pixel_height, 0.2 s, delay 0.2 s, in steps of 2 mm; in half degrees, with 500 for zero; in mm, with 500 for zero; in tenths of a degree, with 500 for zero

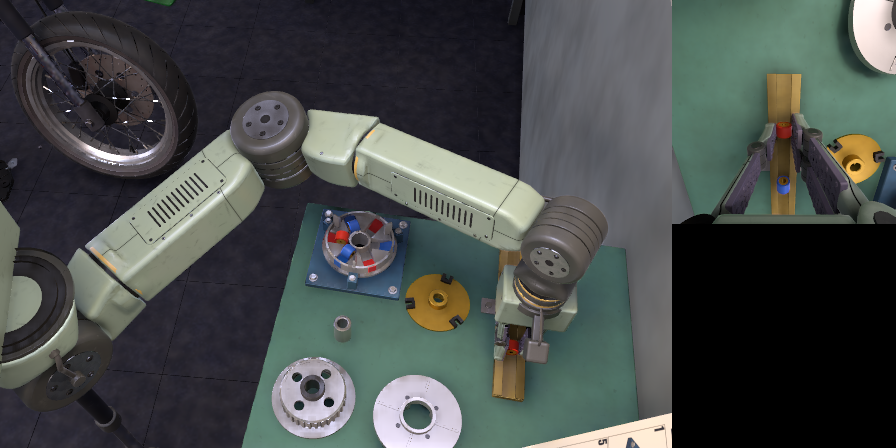R 227 801 371, 0 100 0, -98 0 19, 19. Base. Camera 1694, -1 82 58, 100 1 0

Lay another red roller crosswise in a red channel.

R516329463500485500495 B500500500
